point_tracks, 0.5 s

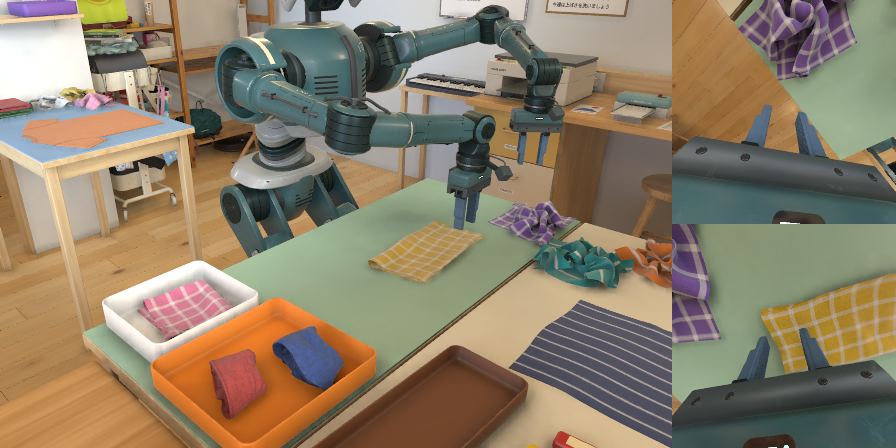R 285 -8 1252, -2 92 40, -65 29 -70, 43. L 472 -158 1377, 0 90 43, -100 -3 6, 35. Base. Camera 565, -1 -91 -42
0: (470.4, 167.3, 1.204)
1: (470.8, 215.3, 1.274)
2: (456.9, 223.4, 1.230)
10: (536.6, 109.2, 1.326)
11: (517.8, 157.9, 1.379)
12: (540.7, 158.4, 1.376)
base: (0.000, 0.000, 0.000)

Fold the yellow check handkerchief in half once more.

0: (469.7, 174.4, 1.211)
1: (470.2, 221.7, 1.281)
2: (456.3, 230.1, 1.236)
10: (536.6, 109.2, 1.326)
11: (517.7, 157.9, 1.379)
12: (540.6, 158.4, 1.375)
